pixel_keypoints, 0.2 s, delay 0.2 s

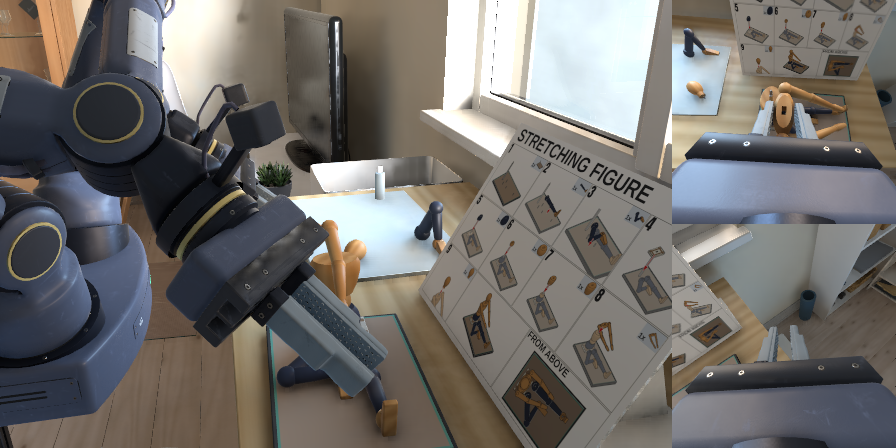R 15 91 394, 73 68 -7, -40 36 -84, 17. L -50 0 722, 78 53 33, 14 37 -92, 30. Base. Camera 462, -2 -93 -38

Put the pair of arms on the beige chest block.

R391521500 L378416506463507512461488499 B500500500
